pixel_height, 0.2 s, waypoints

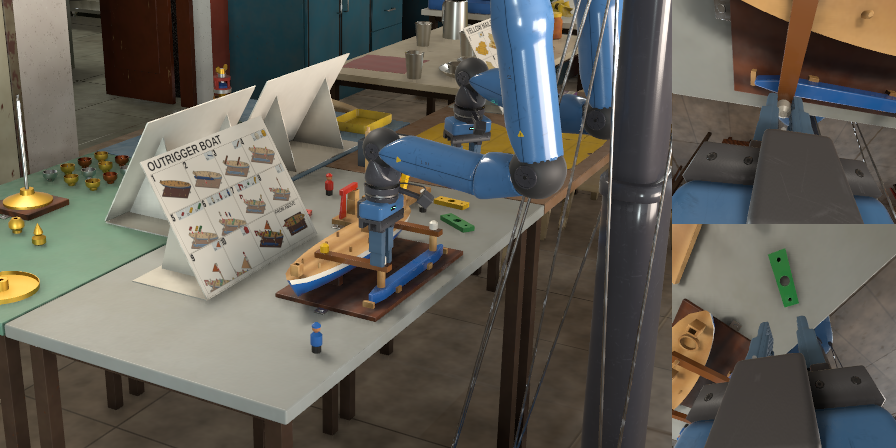R 290 751 2392, -3 100 8, 94 0 35, 32. L 87 805 1987, 0 100 0, 51 0 86, 17. Base. Camera 901, 0 35 94, 100 0 0

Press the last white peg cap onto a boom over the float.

R463168150 L380257094500500500513 B500500500
